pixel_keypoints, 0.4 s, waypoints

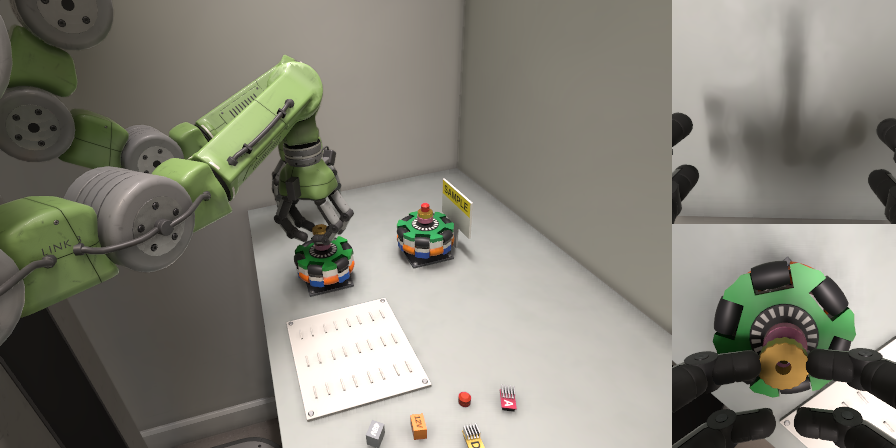R -35 26 767, 10 86 50, 89 14 -43, 23, tips 19 -19 131, 18 20 131, -18 13 128, -18 -13 128. L -65 -69 984, 10 85 51, -97 21 -16, 113, tips 18 65 147, 18 -65 147, -18 -65 147, -18 65 146. Base. Camera 513, -10 -85 -51

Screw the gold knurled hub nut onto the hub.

R471434505473523501487527509t500504498i500493497m500500500r500500500 L463378500441462500500445501t500500500i500500500m500500500r500501500 B500500500
